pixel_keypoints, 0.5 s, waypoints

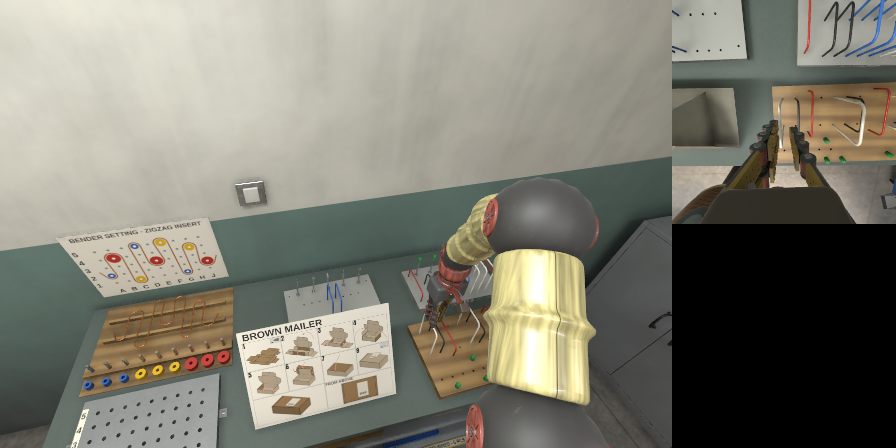R 299 280 963, 0 74 67, 97 -17 19, 17. Base. Camera 1898, 0 -74 -67

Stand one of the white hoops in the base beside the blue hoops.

R604610520589646518600642518 B500500500
